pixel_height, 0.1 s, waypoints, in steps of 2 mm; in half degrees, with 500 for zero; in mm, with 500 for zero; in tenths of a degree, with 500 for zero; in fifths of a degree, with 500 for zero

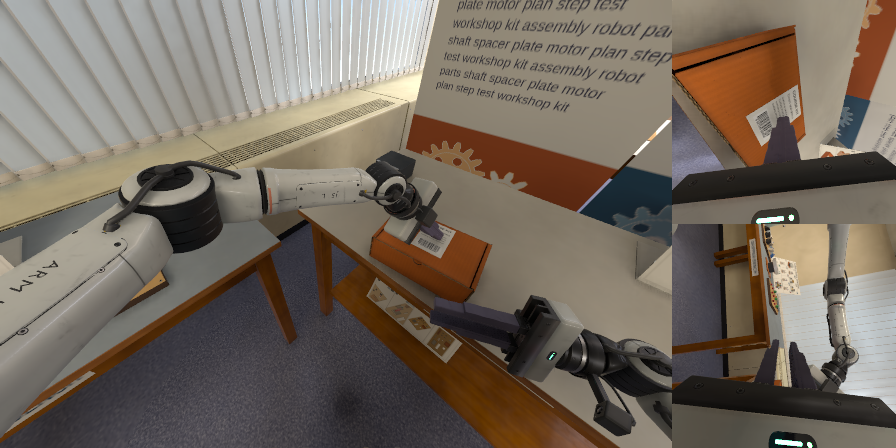R 181 382 175, -94 7 34, 5 -95 31, 20. L 251 407 385, 65 73 22, 52 -64 58, 0. Base. Head 0 44. Camera 1313, 0 69 72, 100 0 0

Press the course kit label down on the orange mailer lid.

R438311465499500500500 L435235450500500500501 B500500500
